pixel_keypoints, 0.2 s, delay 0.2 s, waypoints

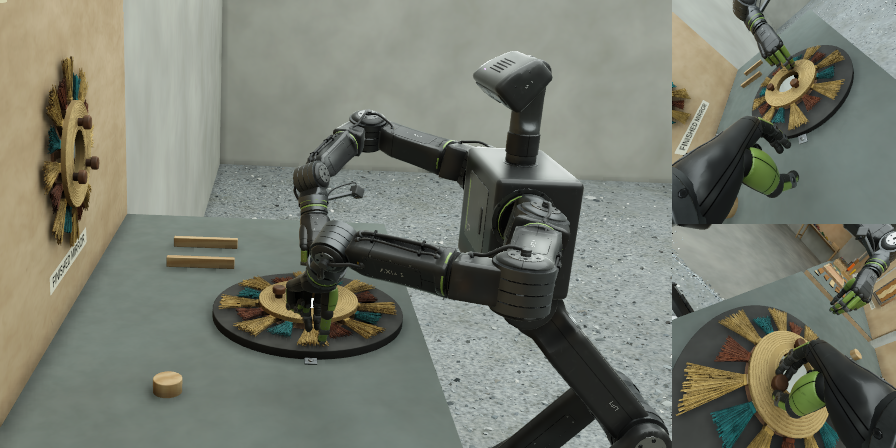R -29 117 1816, -6 95 32, 22 33 -92, 19, tips 14 30 124, 24 65 125, 7 64 125, -10 40 61, -21 40 55. L -32 186 1481, -6 95 31, 32 32 -89, 35, tips 16 -22 124, 23 -72 126, 7 -72 125, -10 -41 66, -21 -39 60. Base. Camera 1580, 6 -95 -31

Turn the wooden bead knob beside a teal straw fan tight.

R490501501488577497485583504t502513497i499493498m500494498r500501496l500501497 L484562499485667500476646500t500500500i501500500m500500500l500500500 B501500500
